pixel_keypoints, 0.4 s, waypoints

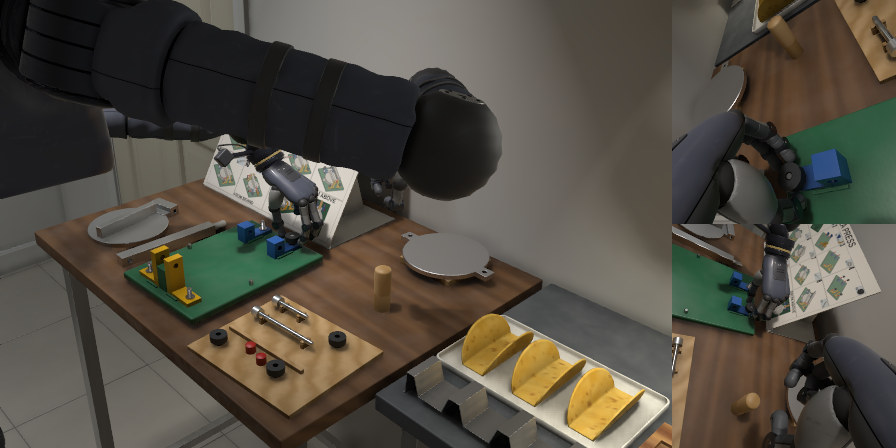R 74 -31 1109, -1 89 46, -31 -44 84, 14, tips 18 26 107, 18 67 108, 6 44 74, -10 40 66, -21 39 59. L -81 20 1391, -1 89 45, -88 -22 41, 31, tips 15 -23 124, 24 -70 125, 6 -70 125, -10 -41 63, -21 -39 59. Base. Camera 699, 0 -89 -46

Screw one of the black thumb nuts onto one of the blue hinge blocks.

R551354499553475498544460501t500500500i500500500m500500499r500500499l500501499 L455427499442514493471516506t500500500i501499500m499500500r500500503l500500501
